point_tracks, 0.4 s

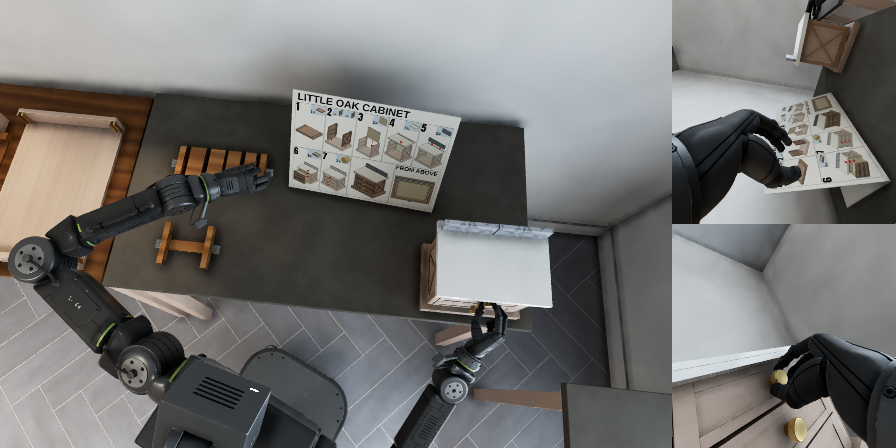R 351 190 1037, 10 -94 33, 80 -12 -59, 10, tips 13 27 104, 20 53 105, 1 47 104, -9 36 47, -18 35 43. L -184 -108 1061, 34 -34 88, -93 1 37, 28, tips 13 -19 104, 20 -59 105, 5 -60 106, -8 -34 55, -18 -33 50. Base. Camera 2087, 1 -33 -94
0: (487.6, 359.1, 0.997)
1: (480.6, 305.2, 1.046)
2: (493.7, 305.0, 1.028)
3: (0.013, 0.027, 0.104)
4: (0.020, 0.053, 0.105)
5: (0.001, 0.047, 0.104)
6: (-0.009, 0.036, 0.047)
7: (-0.018, 0.035, 0.043)
10: (229.2, 191.7, 0.956)
11: (248.3, 177.8, 1.070)
12: (265.8, 177.0, 1.053)
13: (0.013, -0.019, 0.104)
14: (0.020, -0.059, 0.105)
15: (0.005, -0.060, 0.106)
16: (-0.008, -0.034, 0.055)
17: (-0.018, -0.033, 0.050)
base: (0.000, 0.000, 0.000)

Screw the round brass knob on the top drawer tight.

0: (487.9, 358.7, 0.997)
1: (482.8, 304.7, 1.042)
2: (491.8, 304.8, 1.033)
3: (0.013, 0.035, 0.102)
4: (0.019, 0.046, 0.103)
5: (0.005, 0.049, 0.105)
7: (-0.018, 0.035, 0.042)
10: (229.6, 191.8, 0.956)
11: (248.6, 177.9, 1.070)
12: (266.2, 177.0, 1.053)
13: (0.013, -0.018, 0.104)
15: (0.005, -0.061, 0.106)
16: (-0.008, -0.035, 0.055)
17: (-0.018, -0.033, 0.049)
